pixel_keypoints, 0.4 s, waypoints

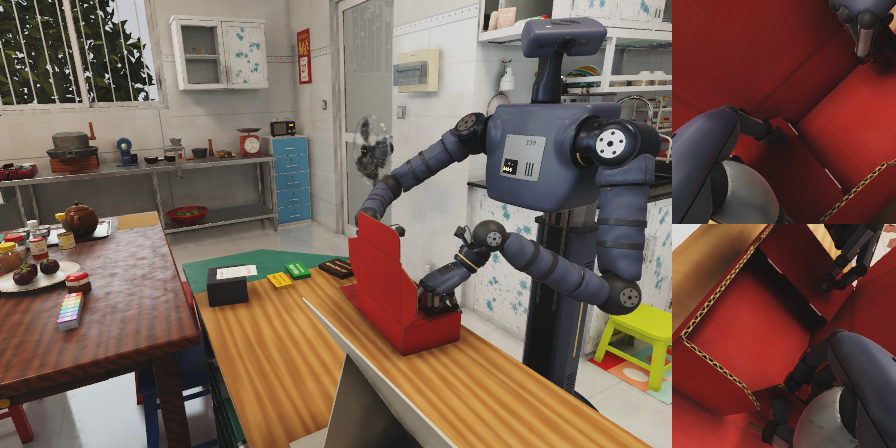R 111 202 1122, -13 97 22, 32 25 -91, 0, tips 22 38 106, 19 52 109, 6 46 61, -10 43 56, -22 42 50. L 230 209 975, -3 95 32, 99 -3 16, 96, tips 14 16 121, 23 -98 127, 7 -107 125, -10 -40 66, -22 -39 59. Base. Camera 1299, -3 -96 -29

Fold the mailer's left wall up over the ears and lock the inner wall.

R546552502539611503542617503t499521487i506480483m500499502r500499500l500500501 L592571498617630499574647502t500499501i501494498m499505501l500501499 B500500500
